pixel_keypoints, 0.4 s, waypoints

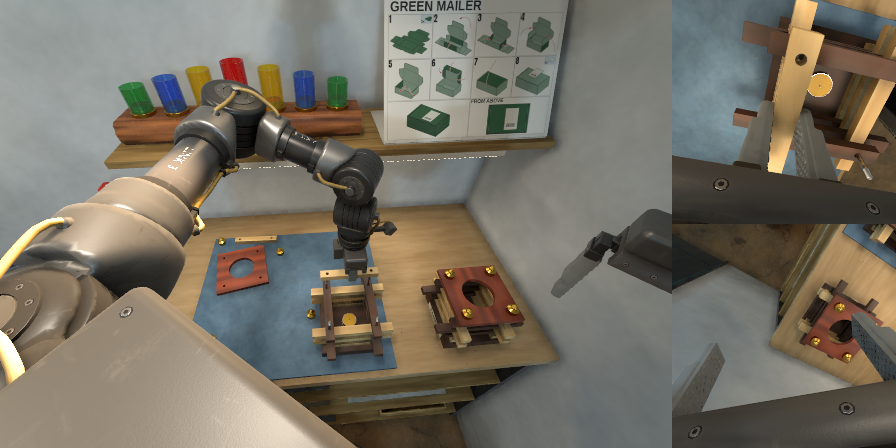R 319 105 306, 0 70 72, -73 -49 47, 110. L 39 120 686, 0 70 72, 8 71 -70, 19. Base. Head 32 46. Camera 761, 0 -70 -72

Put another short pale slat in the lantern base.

R879539500 L515526501514581505513566497 B500500500
